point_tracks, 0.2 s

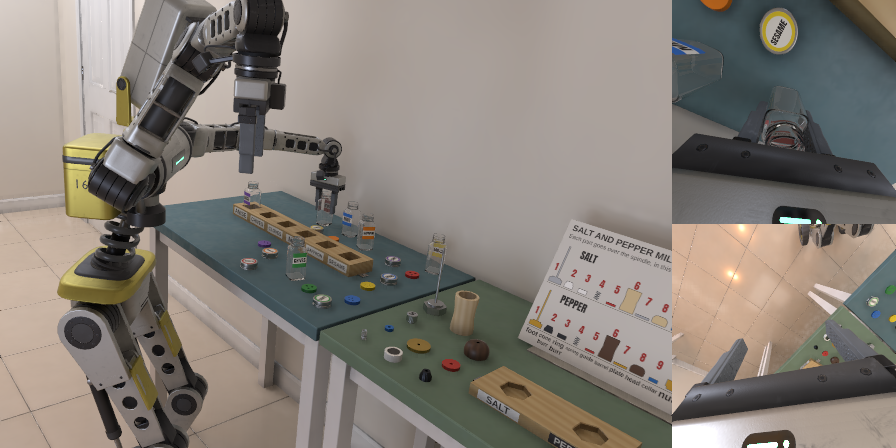R -130 -105 919, -10 94 31, 0 -32 95, 110. L -36 -52 2011, -9 95 31, -85 -24 47, 46. Base. Camera 644, 10 -94 -32
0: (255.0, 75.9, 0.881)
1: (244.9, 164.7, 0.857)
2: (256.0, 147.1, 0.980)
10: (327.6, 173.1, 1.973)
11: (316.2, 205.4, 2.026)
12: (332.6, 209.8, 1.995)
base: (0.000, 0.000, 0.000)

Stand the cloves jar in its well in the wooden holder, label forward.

10: (327.4, 169.2, 1.966)
11: (317.0, 202.1, 2.015)
12: (331.4, 205.7, 1.991)
